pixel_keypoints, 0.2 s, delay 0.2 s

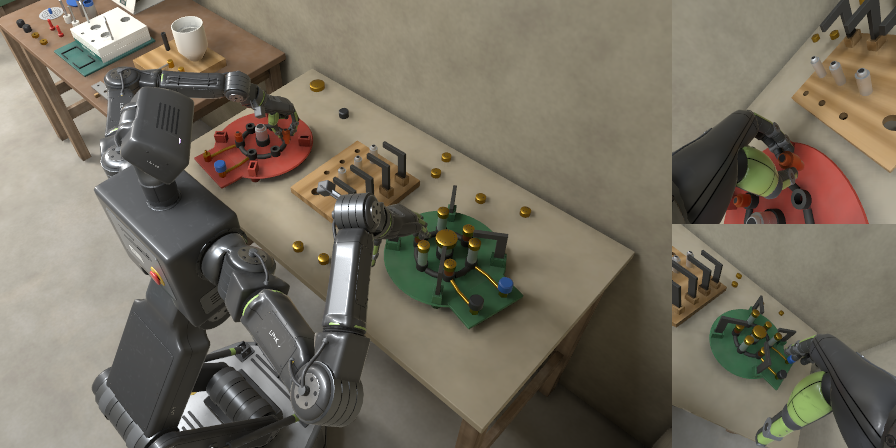R 112 42 1179, 6 64 76, 72 -55 41, 96, tips 15 -12 123, 21 106 124, 4 106 125, -13 107 122, -28 104 102. L -148 -269 1726, 8 65 76, -89 39 -25, 15, tips 15 -31 124, 23 -62 125, 6 -61 125, -10 -43 56, -22 -42 51. Base. Camera 2082, -6 -65 -76

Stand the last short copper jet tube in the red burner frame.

R556470500 L429320526432369526438366524t503476491i498513495m499511495r500500500l501501501 B500500500
